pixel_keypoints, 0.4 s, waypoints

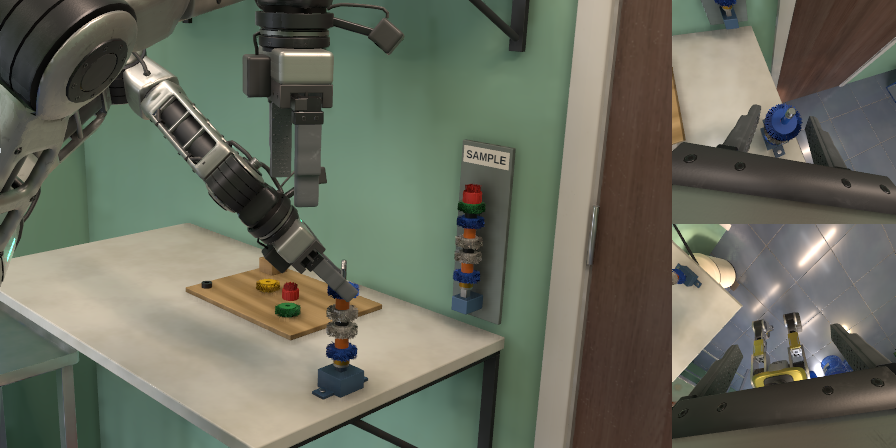R -41 -43 799, -3 96 27, 24 27 -93, 110. L 7 83 1194, 67 65 35, 23 27 -93, 56. Base. Camera 1402, 3 -96 -27

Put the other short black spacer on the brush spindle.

R459237500 L441505497507602498494574498 B500500500
